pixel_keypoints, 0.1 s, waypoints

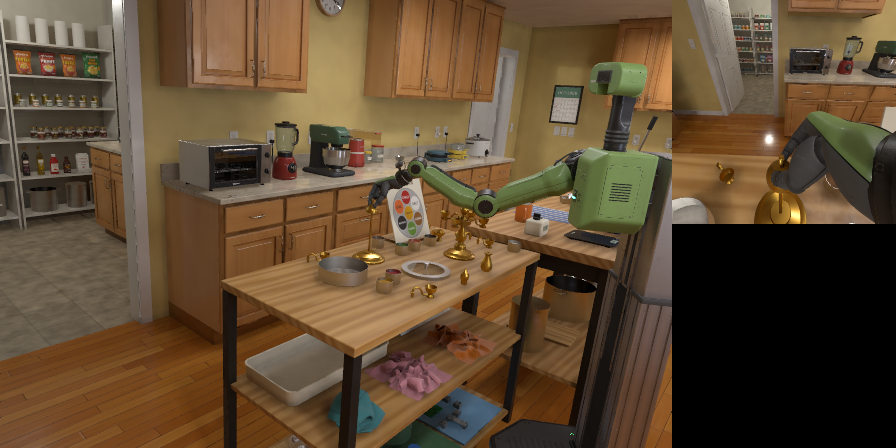R 143 -79 1902, -50 87 -4, -53 -27 81, 9, tips 16 29 124, 15 62 125, 7 45 63, -10 43 56. Base. Camera 640, 5 -96 -26

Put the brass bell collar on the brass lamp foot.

R550451508536491511533489506t499514496i502487496m500500500r500500500 B500500500
